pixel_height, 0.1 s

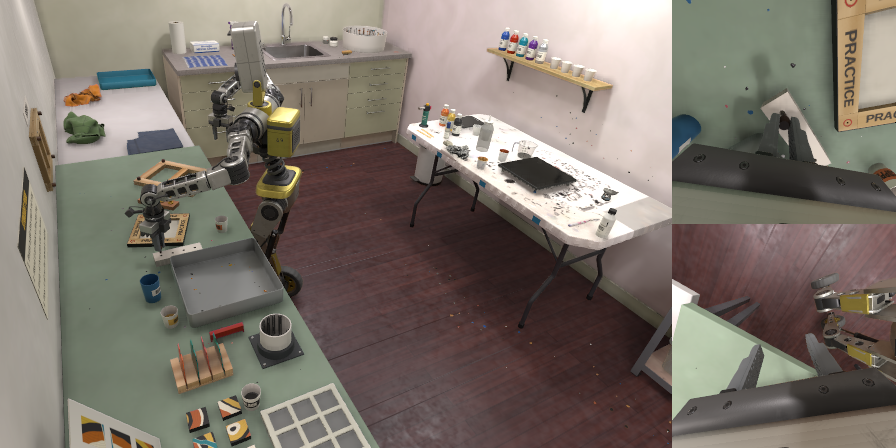R -514 986 2172, 0 100 -1, 95 0 -30, 60. L -567 1028 1321, -1 100 0, 29 1 96, 14. Base. Camera 1097, 3 56 83, 100 -6 0

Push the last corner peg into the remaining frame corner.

R221137111 L159234093500500500486 B500500500
